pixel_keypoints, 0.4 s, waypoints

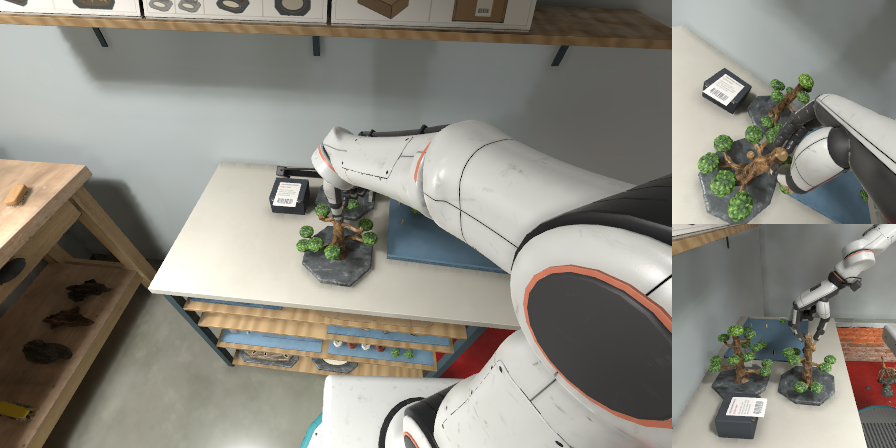R 8 -43 777, 0 65 76, 14 -75 65, 27, tips 21 43 176, 34 90 178, 9 91 178, -14 57 93, -30 55 85. Base. Camera 786, 0 -65 -76

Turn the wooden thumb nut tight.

R503420500500481505504467495t500504500i500496500m499495500r500500500l500500500 B500500500
